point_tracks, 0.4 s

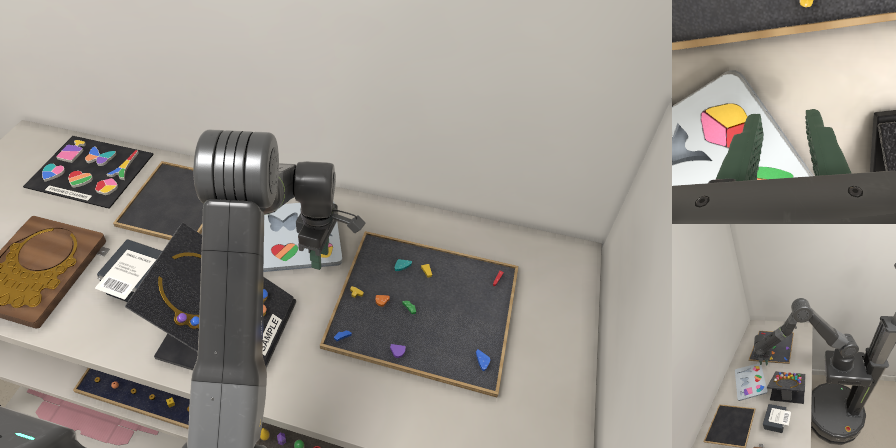R -35 72 1334, 1 68 73, -35 69 -63, 33. Base. Camera 1084, -2 -68 -73
0: (317.3, 218.2, 1.246)
1: (323.4, 247.0, 1.351)
2: (314.6, 264.6, 1.317)
base: (0.000, 0.000, 0.000)

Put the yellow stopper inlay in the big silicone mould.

0: (352.3, 240.0, 1.209)
1: (358.7, 269.2, 1.311)
2: (345.2, 285.7, 1.281)
